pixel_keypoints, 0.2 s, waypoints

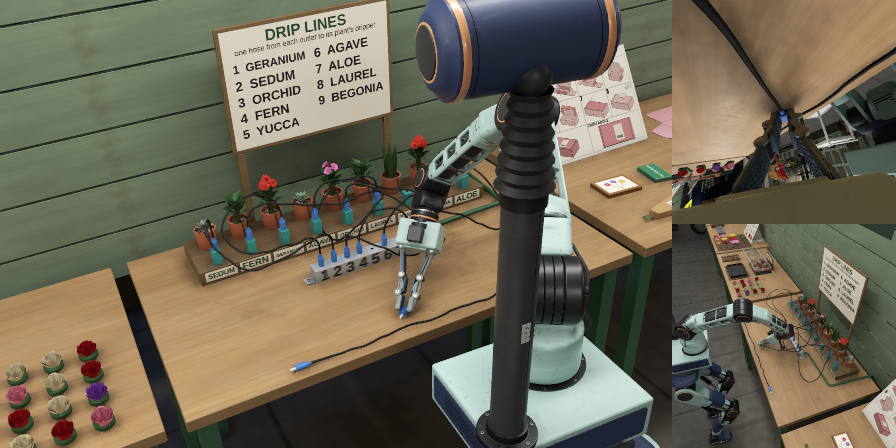R 154 172 1548, -23 96 -17, 91 15 -38, 12. Base. Camera 984, -8 -85 -52

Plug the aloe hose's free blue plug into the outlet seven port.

R579527494563604493571606496 B500500500
